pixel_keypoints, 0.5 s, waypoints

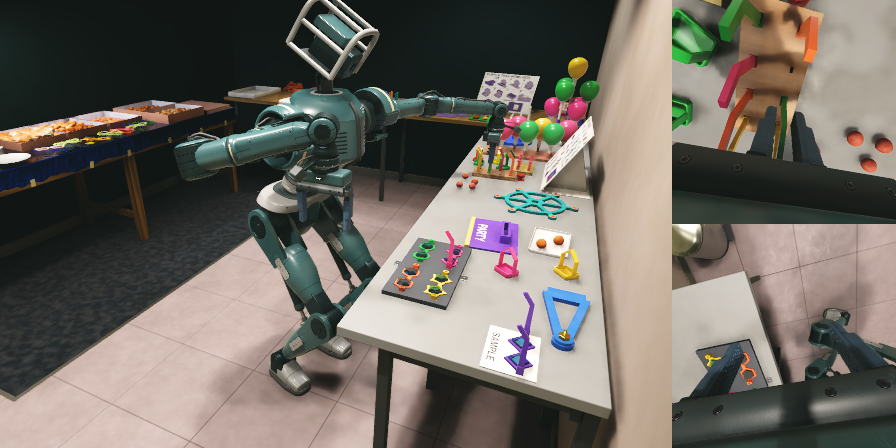R -26 -9 1036, -1 91 42, -90 -18 39, 100. L 653 -272 1927, -1 91 43, -38 39 -84, 19. Base. Camera 1349, 1 -91 -42

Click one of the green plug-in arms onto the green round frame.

R487416500512499500465486500 L657361500652403504653402496 B500500500
